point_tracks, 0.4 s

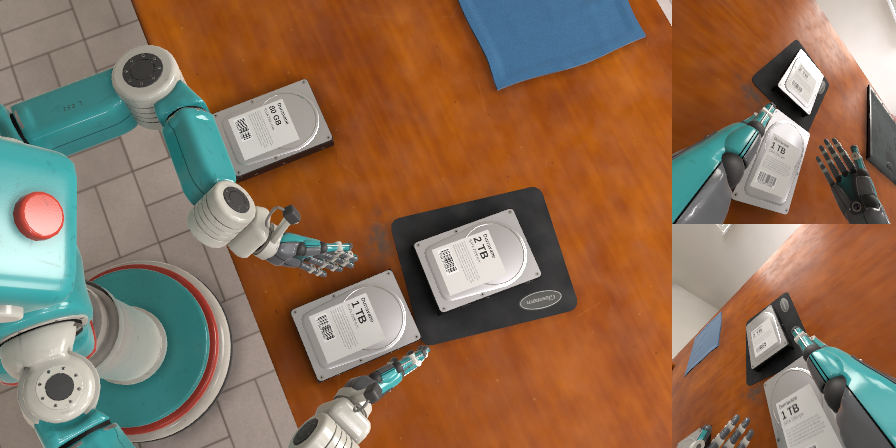R 56 128 873, -1 -91 41, 80 24 55, 19, tips 37 68 49, 17 95 64, 3 101 68, -12 96 64, -26 81 57. L -2 76 879, 60 80 -8, -47 26 -84, 19, tips 36 -69 49, 18 -95 64, 3 -101 68, -12 -97 63, -26 -81 56. Camera 1729, 0 -25 -97
0: (385.1, 432.8, 0.824)
1: (368.5, 327.3, 0.862)
2: (393.7, 332.3, 0.883)
3: (0.037, 0.068, 0.049)
4: (0.017, 0.095, 0.064)
5: (0.003, 0.101, 0.068)
6: (-0.012, 0.096, 0.064)
7: (-0.026, 0.081, 0.057)
10: (274.6, 207.1, 0.889)
11: (325.2, 291.7, 0.862)
12: (340.4, 280.8, 0.895)
13: (0.036, -0.069, 0.049)
14: (0.018, -0.095, 0.064)
15: (0.003, -0.101, 0.068)
16: (-0.012, -0.097, 0.063)
17: (-0.026, -0.081, 0.056)

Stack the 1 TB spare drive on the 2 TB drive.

0: (364.6, 443.7, 0.821)
1: (346.7, 337.7, 0.859)
2: (372.4, 341.9, 0.880)
3: (0.037, 0.069, 0.050)
6: (-0.012, 0.095, 0.064)
10: (254.8, 224.0, 0.873)
11: (306.0, 311.3, 0.857)
12: (320.2, 298.5, 0.890)
15: (0.003, -0.101, 0.067)
16: (-0.012, -0.096, 0.063)
17: (-0.027, -0.081, 0.056)
